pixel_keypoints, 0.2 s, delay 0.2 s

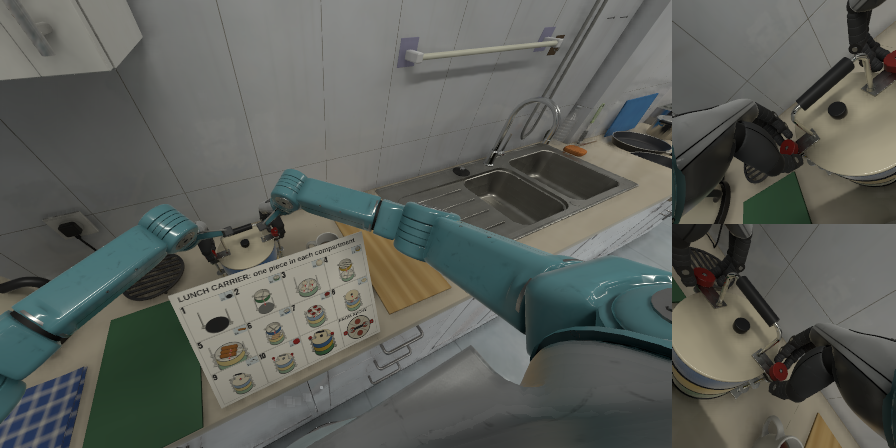R -174 19 692, 1 71 71, -67 -52 53, 27, tips 12 25 124, 25 66 125, 6 68 125. L -332 79 629, 1 71 70, 49 61 -62, 28, tips 19 -26 125, 24 -70 126, 6 -68 125. Base. Head -26 45. Camera 684, 0 -71 -70

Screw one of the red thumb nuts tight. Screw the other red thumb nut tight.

R431459498445510508433505487t503505500i499497500m500496500 L355494498379548511369538488t497501500i500501500m501499500 B500500500 E500500
